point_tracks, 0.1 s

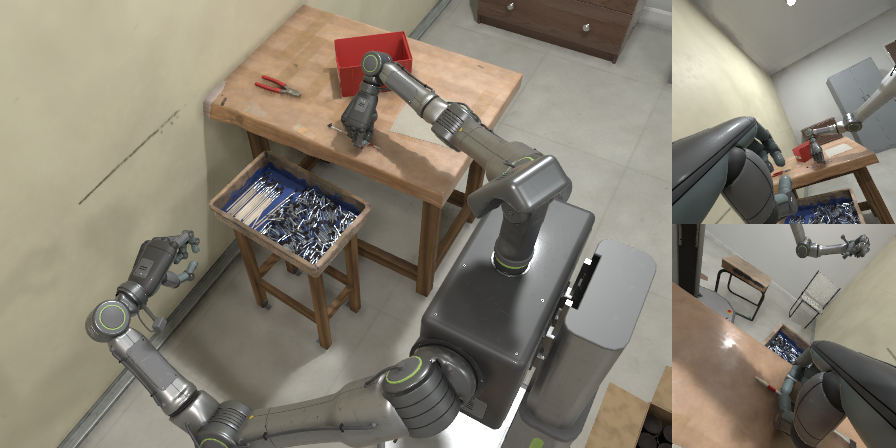R 90 -251 1947, 7 60 79, -53 70 -48, 0, tips 21 47 128, 23 65 129, 8 53 77, -12 50 69, -26 49 62. L -309 72 1392, 49 -5 87, -14 98 14, 6, tips 21 -39 129, 21 -73 130, 7 -52 89, -12 -48 79, -26 -47 71. Camera 1601, -6 -60 -80
0: (362.7, 113.7, 1.852)
1: (365.6, 140.3, 1.952)
2: (362.3, 144.4, 1.942)
3: (0.021, 0.047, 0.128)
4: (0.023, 0.065, 0.129)
5: (0.008, 0.053, 0.077)
6: (-0.012, 0.050, 0.069)
7: (-0.026, 0.049, 0.062)
10: (156.1, 261.0, 1.288)
11: (195.5, 260.8, 1.394)
12: (196.8, 249.6, 1.390)
13: (0.021, -0.039, 0.129)
14: (0.021, -0.073, 0.130)
15: (0.007, -0.052, 0.089)
16: (-0.012, -0.048, 0.079)
17: (-0.026, -0.047, 0.071)

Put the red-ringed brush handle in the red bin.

0: (362.5, 109.5, 1.838)
1: (365.3, 136.5, 1.938)
2: (362.0, 140.6, 1.928)
3: (0.022, 0.049, 0.126)
4: (0.023, 0.062, 0.128)
6: (-0.012, 0.051, 0.069)
7: (-0.025, 0.049, 0.062)
10: (156.1, 261.1, 1.288)
11: (195.5, 260.9, 1.394)
12: (196.8, 249.6, 1.390)
14: (0.021, -0.074, 0.130)
15: (0.007, -0.052, 0.088)
16: (-0.012, -0.049, 0.079)
17: (-0.025, -0.047, 0.071)
